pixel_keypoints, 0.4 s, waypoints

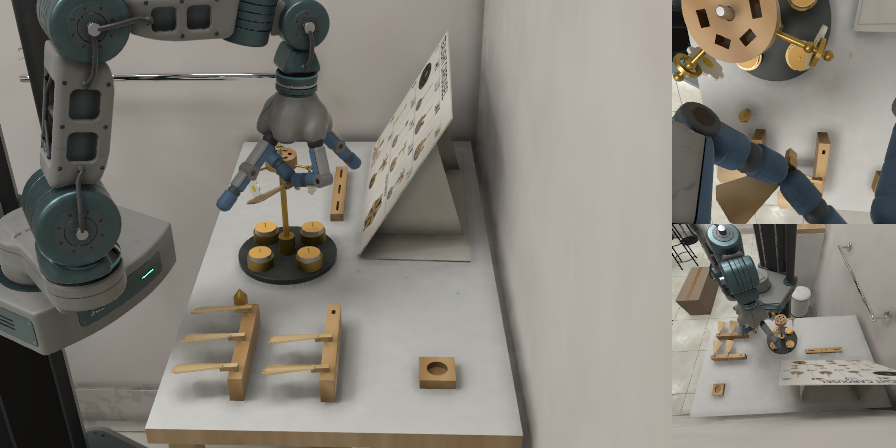R -65 -48 1281, -5 89 46, 67 37 -64, 0, tips 0 -10 126, 126 0 136, 0 10 126, -126 0 136. Base. Camera 803, -3 -86 -52

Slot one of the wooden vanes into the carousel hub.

R442289526439399522448402527t500509492i500500500m500487485r499500500 B500500500
